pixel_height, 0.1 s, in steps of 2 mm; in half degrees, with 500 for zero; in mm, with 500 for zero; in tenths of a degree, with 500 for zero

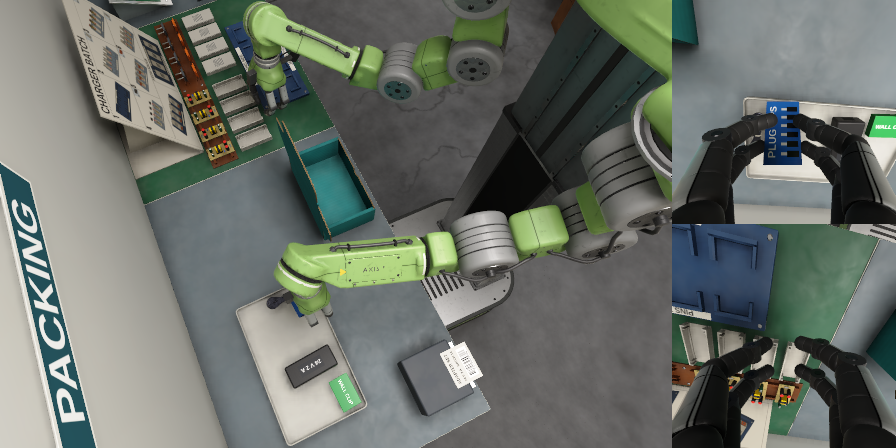R -191 980 713, -13 99 -6, 62 3 -78, 23, tips 18 -20 147, 18 20 146, -18 20 146, -18 -20 147. L -70 973 193, -1 100 -1, 48 0 -88, 16, tips 18 17 144, 18 -15 143, -18 -29 146, -18 27 146. Base. Camera 1886, -1 93 36, 100 2 0

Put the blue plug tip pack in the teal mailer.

R267102453500500500500t500500500i500500500m500500500r500500500 L334283459500503498499t500500500i500501499m500516496r500486496 B500500500
